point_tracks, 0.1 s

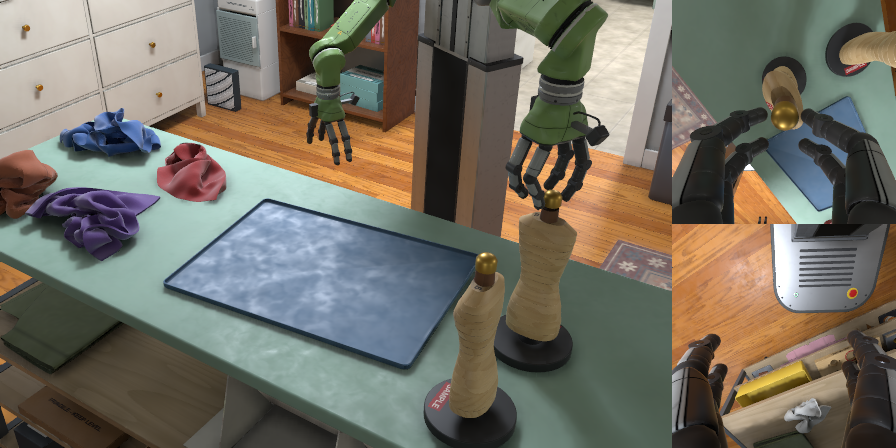R -19 -204 2061, 1 85 52, 50 45 -74, 126, tips 18 -74 147, 18 74 147, -18 74 147, -18 -74 147. L 312 -49 1148, 1 85 53, -88 25 -40, 34, tips 18 25 147, 18 -25 147, -18 -25 147, -18 25 147. Base. Camera 1627, -1 -85 -52
0: (327.1, 105.2, 1.998)
1: (314.7, 137.0, 2.115)
2: (341.8, 157.4, 2.007)
3: (0.018, -0.074, 0.147)
4: (0.018, 0.074, 0.147)
5: (-0.018, 0.074, 0.147)
6: (-0.018, -0.074, 0.147)
10: (555.3, 115.6, 1.085)
11: (529.8, 194.2, 1.138)
12: (557.7, 185.7, 1.159)
13: (0.018, 0.025, 0.147)
14: (0.018, -0.025, 0.147)
15: (-0.018, -0.025, 0.147)
16: (-0.018, 0.025, 0.147)
base: (0.000, 0.000, 0.000)

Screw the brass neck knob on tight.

0: (327.1, 105.1, 1.998)
1: (314.7, 137.0, 2.115)
2: (341.8, 157.4, 2.007)
10: (555.3, 115.6, 1.085)
11: (532.7, 193.2, 1.140)
12: (554.8, 186.6, 1.157)
13: (0.018, 0.018, 0.147)
14: (0.018, -0.019, 0.147)
15: (-0.018, -0.020, 0.147)
16: (-0.018, 0.020, 0.147)
